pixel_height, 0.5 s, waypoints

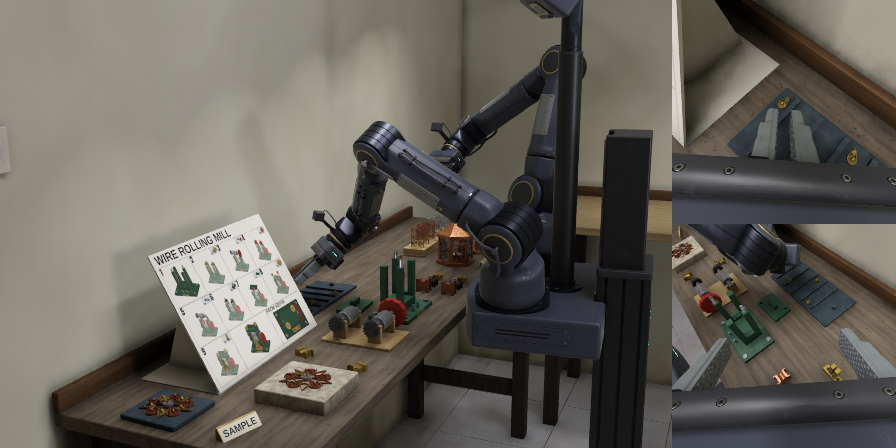R 224 393 2170, -66 61 -45, -50 9 86, 110. L -104 587 1980, -73 66 -18, -22 2 98, 12. Camera 670, 0 22 98, 100 2 0

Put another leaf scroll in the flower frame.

R422186277500500500500 L298280078500501500500
